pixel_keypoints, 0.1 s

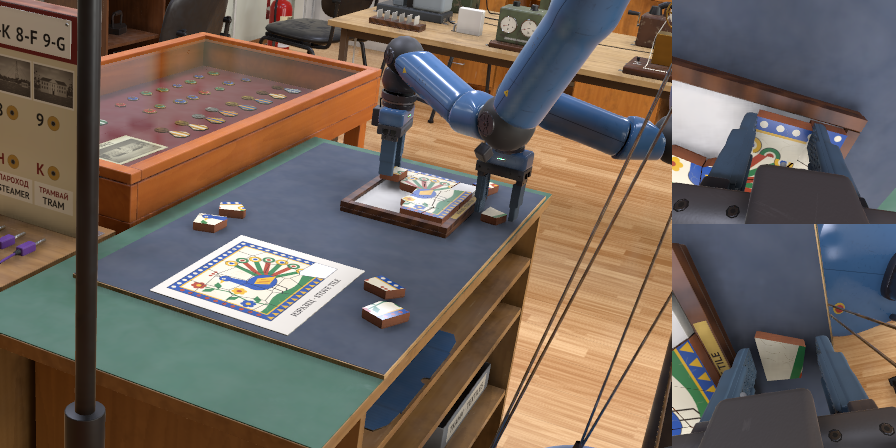R 308 -28 1920, -10 92 37, 87 27 -42, 58. L 109 -119 2014, -10 92 37, 31 -33 89, 49. Base. Camera 687, 10 -92 -37

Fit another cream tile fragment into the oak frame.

R669388500649473496667480504 L561328501557408499549420503 B500500500
